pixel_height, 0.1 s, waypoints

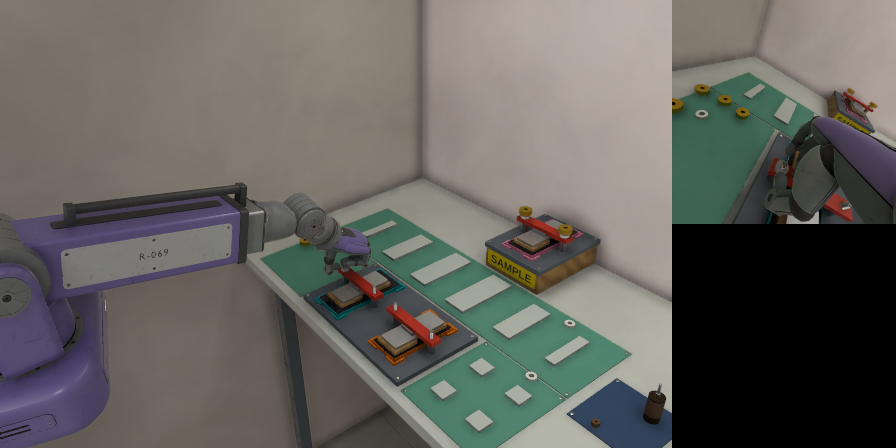R -29 718 1058, -9 98 17, 84 -2 54, 12, tips 17 26 104, 17 69 106, 7 36 86, -8 32 78, -18 32 70. Base. Camera 766, -3 50 87, 100 7 0

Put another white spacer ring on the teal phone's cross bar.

R334250056494508497501t500500501i500501500m500500500r500500500l500500501 B500500500
